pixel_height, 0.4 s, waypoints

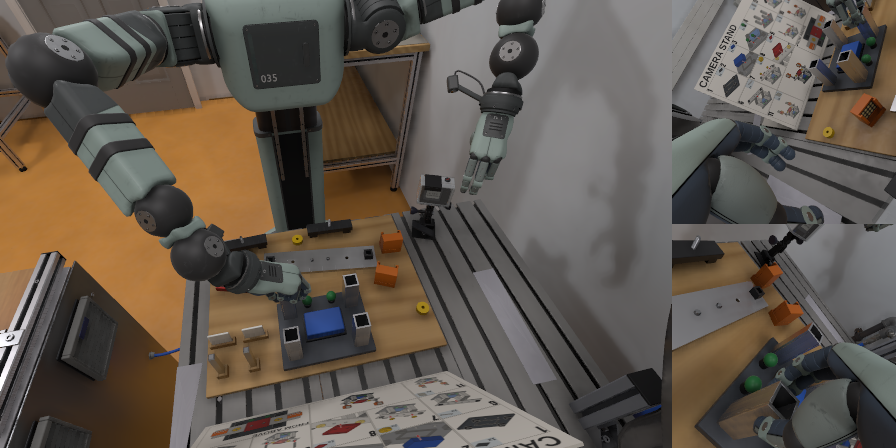R -93 546 306, 1 100 2, 98 -2 21, 21, tips 12 23 104, 20 56 106, 5 56 105, -8 36 47. L 243 410 470, 1 100 0, 32 0 95, 44, tips 12 -11 104, 20 -68 105, 5 -68 105, -8 -34 56. Base. Camera 635, 0 75 66, 100 0 0

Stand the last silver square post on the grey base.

R285294089499500500499t500499500i500501500m500501500r500499501 L469177225500499500501t500500500i500500500m500500500r500500500 B500500500
